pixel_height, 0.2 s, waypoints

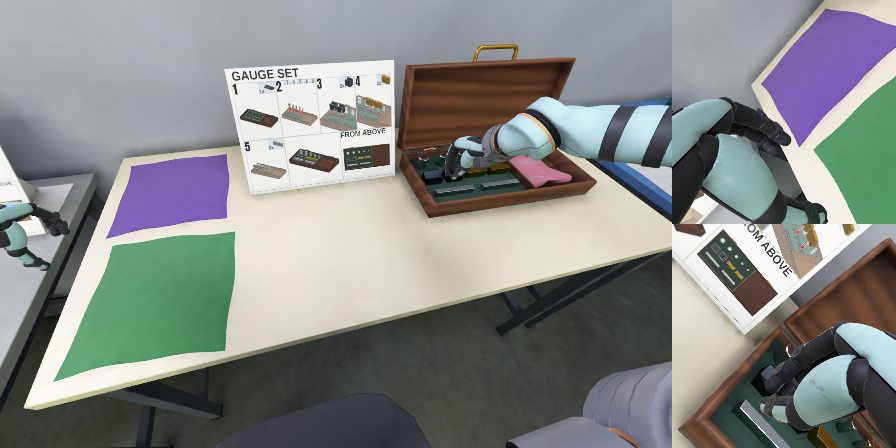R 278 380 473, -2 100 7, -29 -7 95, 4, tips 13 31 105, 18 47 105, 4 48 105. L -443 366 243, 0 100 0, 25 0 -97, 56, tips 13 -5 104, 18 -73 105, 4 -74 105. Base. Head -14 43. Camera 518, 3 77 64, 100 -4 0

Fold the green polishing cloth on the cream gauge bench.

R452172137500500500499t500500499i500500500m500500500 L051245152500500500501t500500500i500500500m500500500 B500530500 E501500
